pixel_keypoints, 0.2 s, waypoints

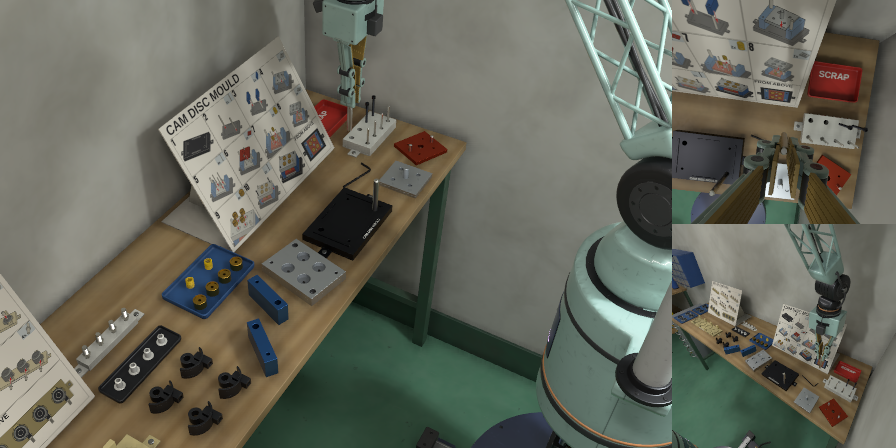R 33 -287 1671, -1 72 70, 51 -60 62, 11. Camera 1122, 1 -73 -68

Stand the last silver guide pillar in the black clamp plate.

R508260472504336474509330470
